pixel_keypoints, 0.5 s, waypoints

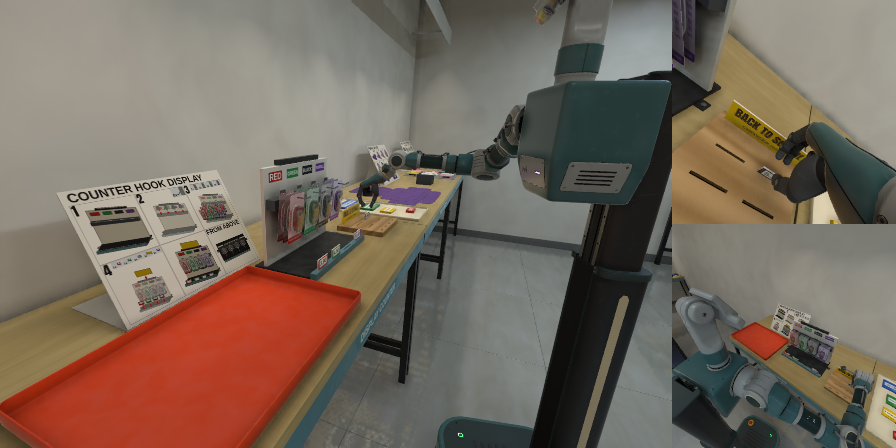R 131 -84 1392, -7 95 31, -91 -19 37, 19, tips 15 30 124, 23 64 125, 6 65 126, -10 40 66, -22 39 60. Base. Camera 400, 2 -96 -28

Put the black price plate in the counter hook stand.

R533435517535477515525474518t500500500i500500500m500500500r500500500l500500500 B500500500
